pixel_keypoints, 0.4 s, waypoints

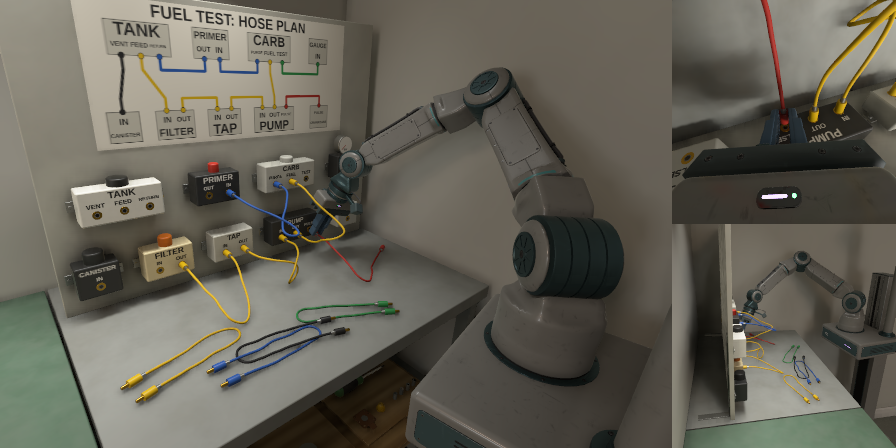R -54 18 1105, -47 76 44, -72 -4 -69, 12. Camera 509, 4 -93 -37

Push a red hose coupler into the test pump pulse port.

R501457500482508496477508504
